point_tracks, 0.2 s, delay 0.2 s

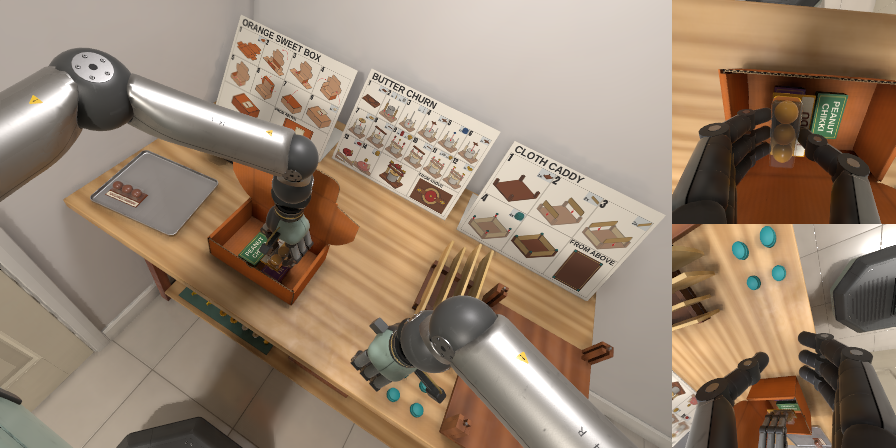R 80 244 673, -18 40 90, -70 59 -40, 34, tips 0 -27 145, 23 25 147, 0 25 146, -23 25 146. L -123 60 842, -19 58 79, -85 -50 17, 27, tips 0 23 145, 23 -22 146, 0 -22 147, -23 -22 146. Base. Camera 828, 19 -58 -79
0: (399.8, 347.4, 0.565)
1: (387.0, 342.7, 0.684)
2: (368.3, 363.8, 0.662)
3: (0.000, -0.027, 0.145)
4: (0.023, 0.025, 0.147)
5: (0.000, 0.025, 0.146)
6: (-0.023, 0.025, 0.146)
10: (286.9, 218.3, 0.748)
11: (274.4, 243.5, 0.846)
12: (291.0, 253.9, 0.838)
13: (0.000, 0.023, 0.145)
14: (0.023, -0.022, 0.146)
15: (0.000, -0.022, 0.147)
16: (-0.023, -0.022, 0.146)
base: (0.000, 0.000, 0.000)

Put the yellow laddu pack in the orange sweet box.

0: (399.4, 346.7, 0.565)
1: (386.8, 342.2, 0.684)
2: (368.0, 363.3, 0.662)
5: (0.000, 0.024, 0.146)
6: (-0.023, 0.024, 0.147)
10: (285.3, 232.3, 0.789)
11: (276.3, 256.4, 0.886)
12: (287.1, 263.1, 0.881)
13: (0.000, 0.016, 0.143)
14: (0.023, -0.018, 0.145)
15: (0.000, -0.018, 0.146)
16: (-0.023, -0.019, 0.146)
